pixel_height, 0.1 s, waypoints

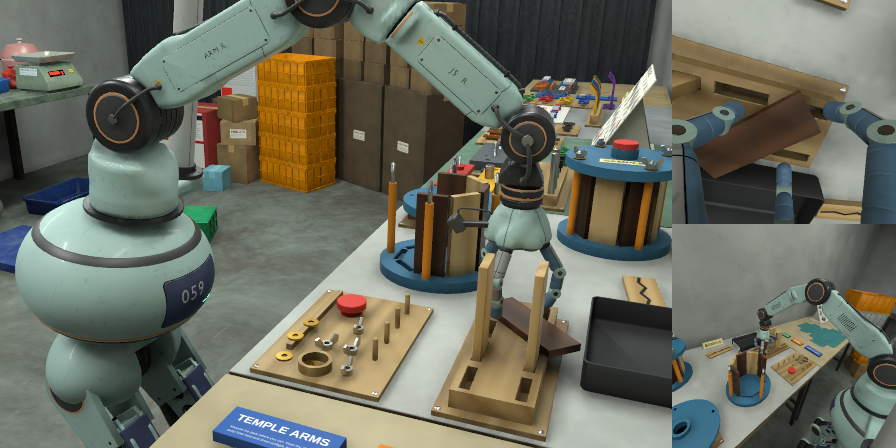R 267 451 942, 0 100 0, 60 0 80, 86, tips 0 -52 146, 44 25 146, -45 26 147. Base. Camera 516, 0 33 94, 100 0 0

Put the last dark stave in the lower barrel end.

R510302054500502500500t500501500i500500500m500500500 B500500500
